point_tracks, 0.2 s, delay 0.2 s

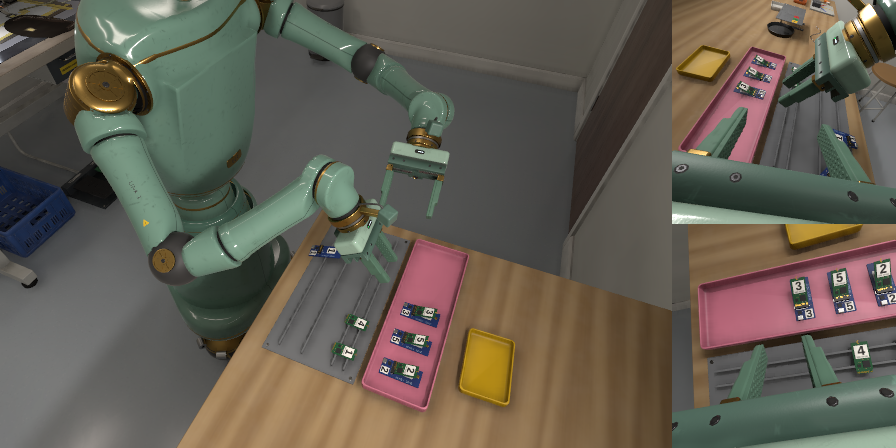R 94 79 820, 52 70 49, -35 70 -63, 41. L 136 -34 855, -28 94 -22, -95 -23 22, 81. Camera 732, 0 -67 -74
0: (353.1, 219.7, 0.762)
1: (389.9, 253.2, 0.839)
2: (380.7, 278.0, 0.801)
10: (420.1, 149.8, 0.881)
11: (380.0, 199.8, 0.866)
12: (431.3, 211.5, 0.844)

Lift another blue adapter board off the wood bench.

0: (328.7, 195.7, 0.793)
1: (351.5, 231.0, 0.889)
2: (342.4, 253.4, 0.849)
10: (420.0, 149.8, 0.881)
11: (380.0, 199.8, 0.866)
12: (431.3, 211.5, 0.844)
